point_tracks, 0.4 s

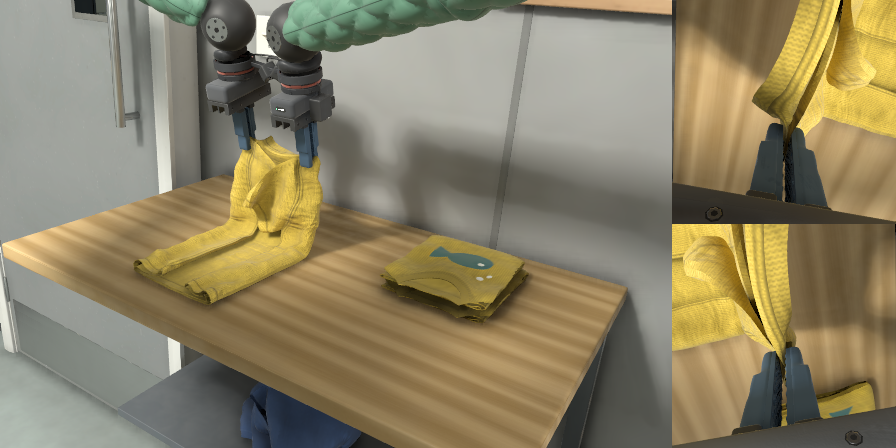R -45 -110 1051, 7 85 53, 56 -47 68, 6. L -158 -148 1123, 7 85 53, -56 47 -68, 4. Base. Camera 1283, 5 -93 -37
0: (300.7, 88.0, 0.988)
1: (303.3, 160.1, 1.043)
2: (312.3, 153.9, 1.060)
10: (236.0, 75.0, 1.060)
11: (241.9, 142.9, 1.115)
12: (250.8, 137.7, 1.131)
base: (0.000, 0.000, 0.000)

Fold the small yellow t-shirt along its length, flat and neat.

0: (278.6, 74.1, 0.938)
1: (286.5, 148.7, 0.999)
2: (296.1, 141.2, 1.015)
10: (211.0, 61.8, 1.009)
11: (222.6, 131.9, 1.070)
12: (232.5, 125.2, 1.087)
